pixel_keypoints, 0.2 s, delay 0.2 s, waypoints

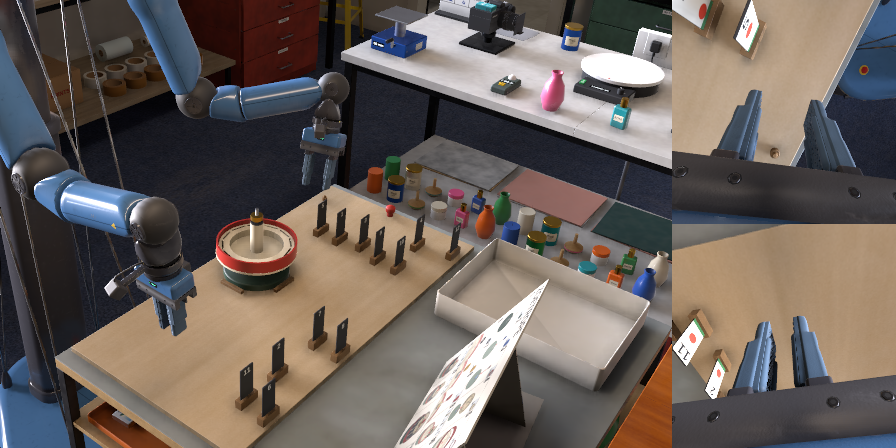R -284 172 1415, 1 79 61, -80 -36 48, 19. L -46 -100 1934, -18 96 23, -93 -24 29, 41. Base. Camera 1066, 6 -84 -54

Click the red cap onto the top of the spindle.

R328567500345652500329638500 L488362500468432500491440500 B507506500
